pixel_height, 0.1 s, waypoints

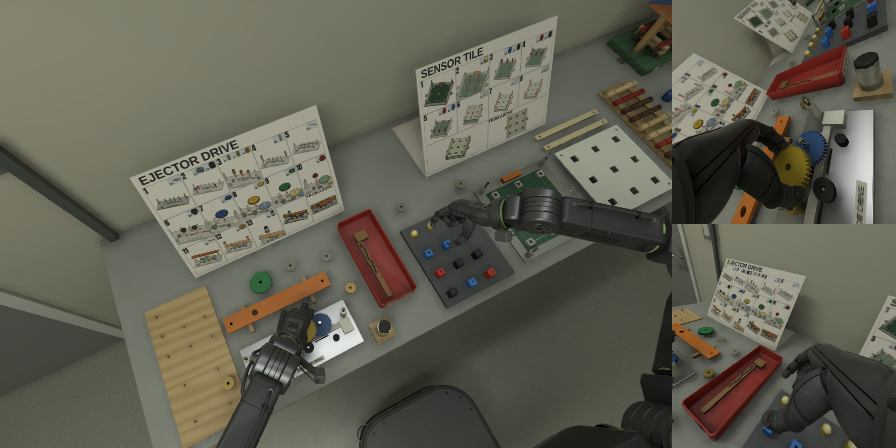R 235 778 328, -40 86 -30, -61 -1 79, 31, tips 13 10 105, 12 70 105, 5 37 62, -8 34 55, -18 33 50. L -72 878 137, 0 100 0, -22 0 -97, 46, tips 13 -10 104, 20 -69 105, 6 -69 105, -9 -35 48, -18 -34 43. Base. Camera 940, 0 91 41, 100 0 0

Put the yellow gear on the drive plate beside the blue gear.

R443233162500500500501t500500500i500500500m500500499r500500500l500500500 L304330043500501500485t501485498i499509499m500508498r500500500l500500500 B500500500
